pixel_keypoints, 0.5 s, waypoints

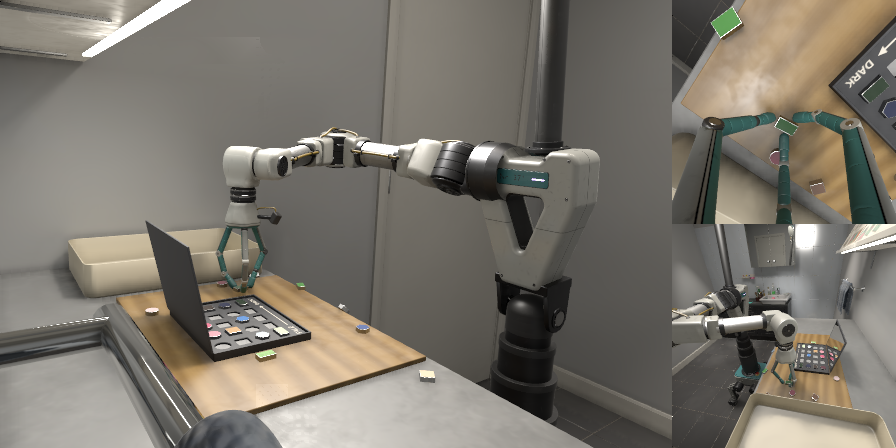R -224 147 1180, -4 98 18, -69 10 -72, 28, tips 0 -21 200, 18 11 199, -18 10 199. Base. Camera 1228, 4 -98 -18

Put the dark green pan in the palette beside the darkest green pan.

R407518500412589498400594503t500505500i496498500m504498500 B500501500
